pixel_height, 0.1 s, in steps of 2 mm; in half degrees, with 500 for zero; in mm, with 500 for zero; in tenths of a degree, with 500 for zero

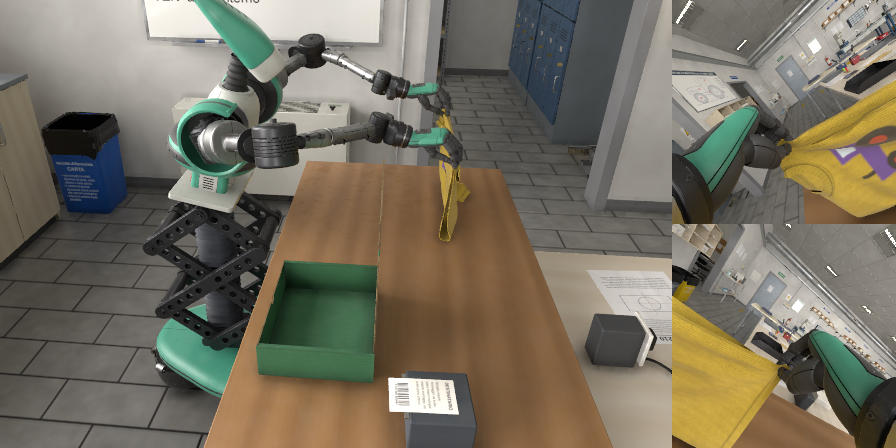R 308 566 1332, 60 79 -5, 79 -61 -7, 0, tips 14 47 121, 20 57 125, 4 55 124, -12 50 122, -28 53 109. L 347 558 1705, 61 79 -5, -78 62 7, 0, tips 15 -46 122, 23 -59 126, 3 -55 125, -13 -50 122, -27 -51 109. Base. Camera 1597, 0 49 87, 100 -1 0

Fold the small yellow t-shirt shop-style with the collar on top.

R442167506501500505500t506532480i499476488m501490495r500500500l500500500 L435118510500500505500t506465478i496528487m502510495r500500500l500500500 B500500500
